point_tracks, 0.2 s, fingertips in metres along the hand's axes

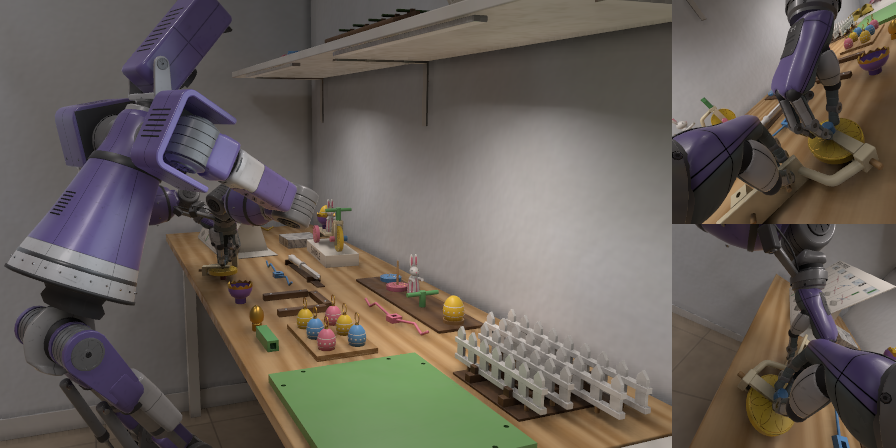R -330 105 1856, 0 98 17, -10 -17 98, 10, tips 15 35 124, 23 60 125, 6 60 125, -10 43 56. L -334 101 1948, 15 99 8, -96 12 24, 2, tips 16 -39 124, 21 -58 127, 4 -55 125, -12 -52 121. Base. Camera 476, 0 -99 -17
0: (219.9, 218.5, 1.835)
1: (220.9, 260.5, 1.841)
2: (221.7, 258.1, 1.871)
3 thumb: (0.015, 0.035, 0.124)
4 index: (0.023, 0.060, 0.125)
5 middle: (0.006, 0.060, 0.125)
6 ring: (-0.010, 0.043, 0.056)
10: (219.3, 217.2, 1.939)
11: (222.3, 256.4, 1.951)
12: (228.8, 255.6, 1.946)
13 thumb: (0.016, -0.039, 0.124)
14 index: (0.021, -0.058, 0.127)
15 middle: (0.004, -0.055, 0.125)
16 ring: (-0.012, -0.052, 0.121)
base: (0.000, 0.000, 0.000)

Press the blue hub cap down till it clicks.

0: (219.9, 218.5, 1.835)
1: (221.1, 260.0, 1.846)
2: (221.6, 258.4, 1.866)
4 index: (0.024, 0.060, 0.125)
10: (219.3, 217.4, 1.939)
11: (222.5, 256.6, 1.951)
12: (228.6, 255.9, 1.946)
13 thumb: (0.015, -0.064, 0.112)
14 index: (0.020, -0.044, 0.122)
15 middle: (0.005, -0.048, 0.121)
16 ring: (-0.012, -0.049, 0.120)
